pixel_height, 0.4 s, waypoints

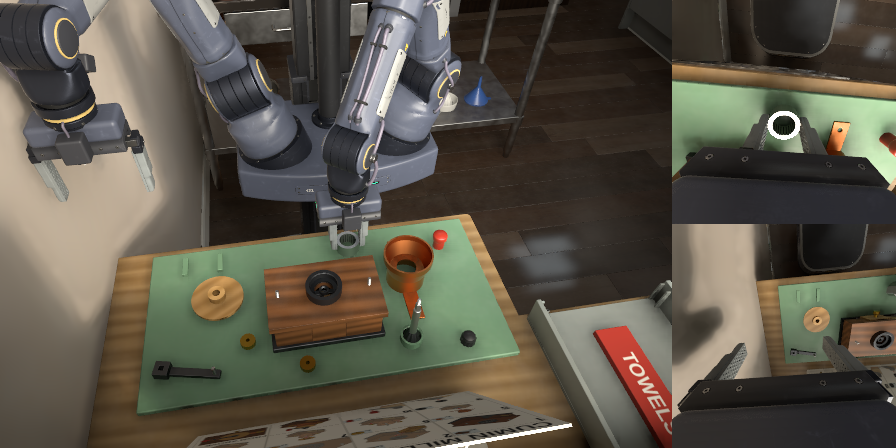R -332 482 517, 0 100 0, 99 0 17, 110. L 20 721 619, 1 100 0, 99 -1 17, 43. Base. Camera 758, 0 74 68, 100 0 0

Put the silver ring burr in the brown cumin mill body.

R104185276 L347232061500500500490 B500500500
